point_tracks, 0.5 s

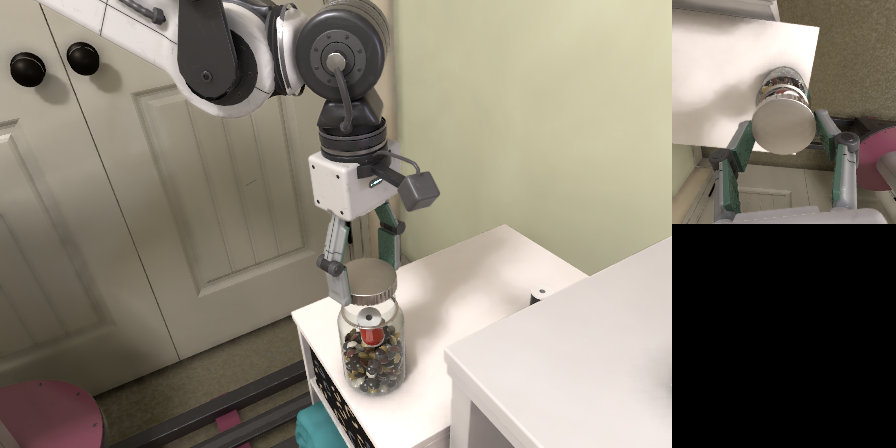R 33 58 551, 10 84 53, -73 43 -53, 65. Camera 509, -10 -84 -54
0: (356.2, 180.4, 0.487)
1: (390.1, 257.3, 0.574)
2: (337.0, 294.3, 0.529)

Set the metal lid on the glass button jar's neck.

0: (358.2, 196.9, 0.497)
1: (387.8, 272.6, 0.581)
2: (343.3, 304.6, 0.542)
